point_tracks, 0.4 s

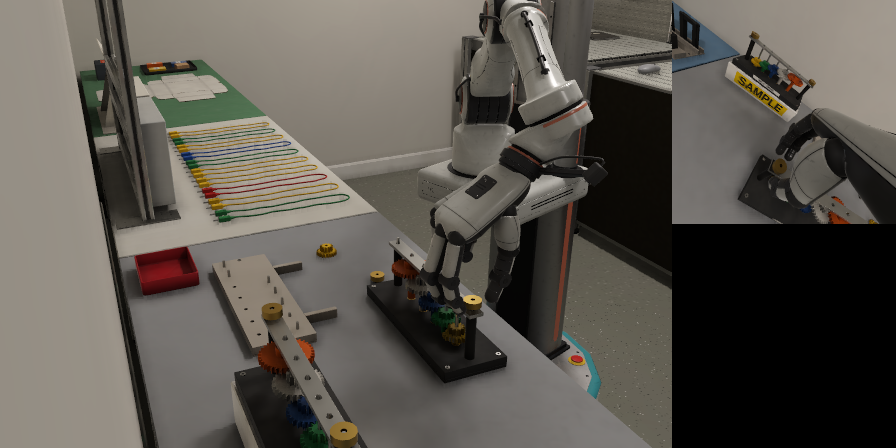R 205 107 1040, 3 91 40, -93 17 -31, 41, tips 21 35 177, 33 97 178, 9 97 178, -14 57 93, -30 55 85. Base. Camera 1452, -3 -92 -40
0: (476.4, 220.9, 0.992)
1: (490.2, 290.4, 1.050)
2: (454.6, 298.8, 1.031)
3: (0.021, 0.035, 0.177)
4: (0.033, 0.097, 0.178)
5: (0.009, 0.097, 0.178)
6: (-0.014, 0.057, 0.093)
7: (-0.030, 0.055, 0.085)
base: (0.000, 0.000, 0.000)

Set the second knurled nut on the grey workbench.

0: (476.1, 221.1, 0.991)
1: (487.3, 291.1, 1.048)
2: (457.2, 298.3, 1.032)
3: (0.021, 0.040, 0.177)
4: (0.033, 0.093, 0.178)
5: (0.009, 0.092, 0.178)
7: (-0.030, 0.056, 0.084)
